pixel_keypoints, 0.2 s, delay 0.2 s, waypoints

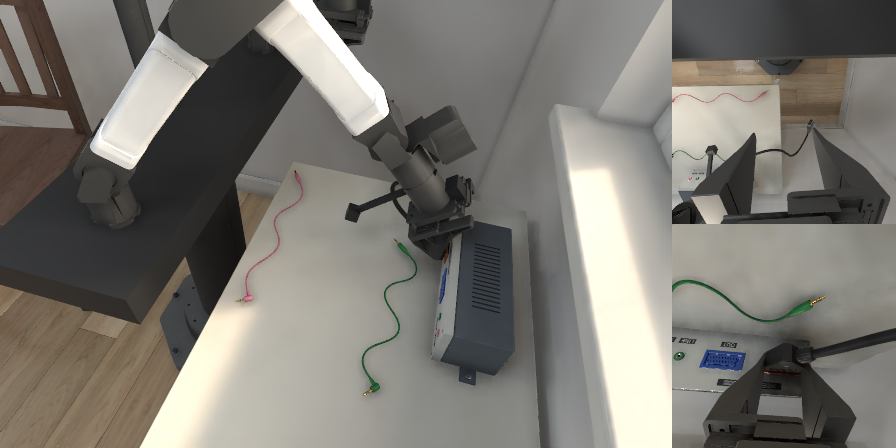R 170 33 721, 58 65 50, 23 -71 66, 46. L -41 -304 751, -6 68 73, 18 -71 68, 75. Camera 1343, 5 -67 -74

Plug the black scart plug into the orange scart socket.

R564454508597546506602510496 L478140500
